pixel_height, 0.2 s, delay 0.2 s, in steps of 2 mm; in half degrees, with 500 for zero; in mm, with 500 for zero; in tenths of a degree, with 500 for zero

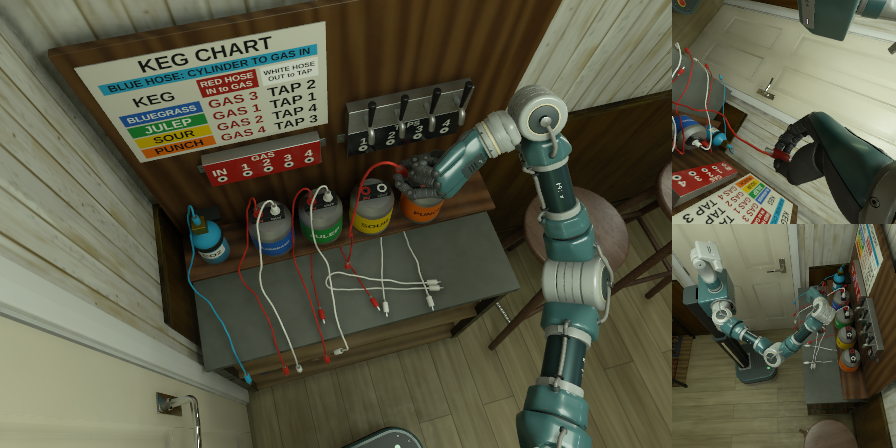R 119 676 414, -81 47 36, -29 21 -93, 10, tips 14 34 124, 23 58 125, 6 60 124, -10 43 56, -22 42 51. Base. Camera 2057, 0 91 42, 100 0 0

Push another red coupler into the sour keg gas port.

R404171691500500500490t504526488i498486494m499489495r500500500l500500500
